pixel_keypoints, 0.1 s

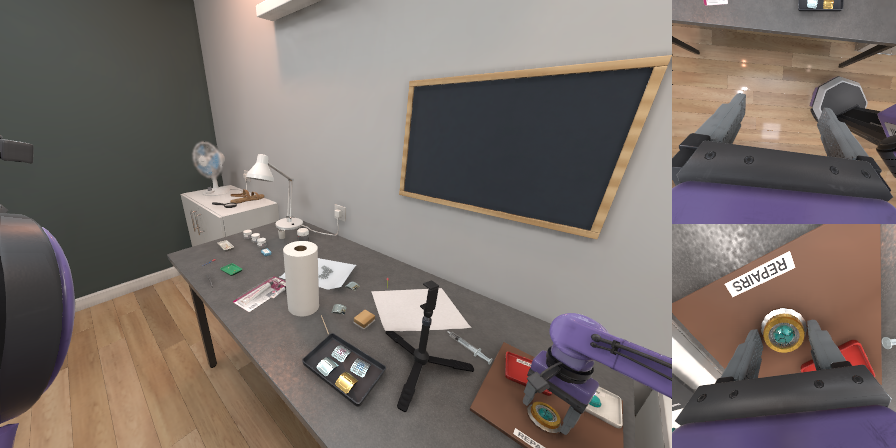R 455 403 575, 0 93 37, -55 -31 78, 60. L -393 67 348, 27 76 59, 64 32 -70, 94. Base. Camera 628, 0 -93 -37

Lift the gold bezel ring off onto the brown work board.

R726718499720790527698766473 L115464500 B500500500
